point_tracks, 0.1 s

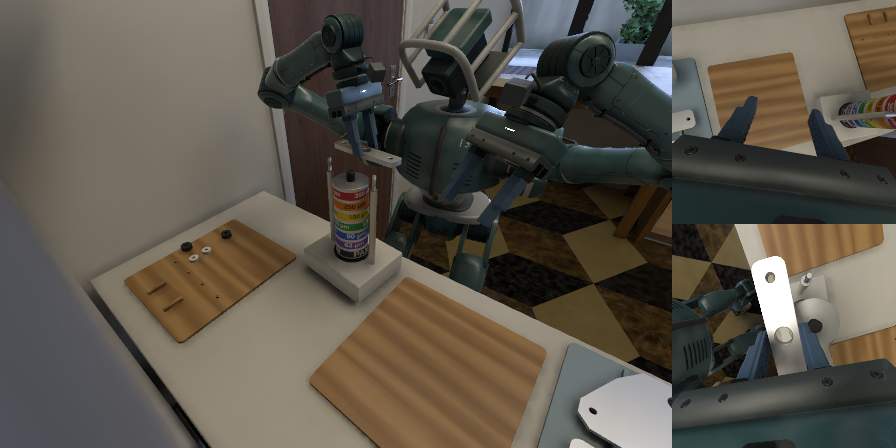R 60 -158 654, 24 89 39, -72 43 -54, 36. L 189 -29 454, -50 81 31, -40 -53 75, 63. Base. Camera 573, -4 -81 -59
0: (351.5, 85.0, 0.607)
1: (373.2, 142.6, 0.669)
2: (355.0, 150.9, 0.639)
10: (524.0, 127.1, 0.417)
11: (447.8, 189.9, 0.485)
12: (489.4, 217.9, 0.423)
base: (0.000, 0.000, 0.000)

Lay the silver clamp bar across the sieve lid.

0: (349.4, 85.5, 0.605)
1: (369.5, 144.0, 0.664)
2: (354.8, 150.6, 0.640)
10: (523.8, 127.0, 0.418)
11: (447.7, 189.8, 0.486)
12: (489.3, 217.8, 0.423)
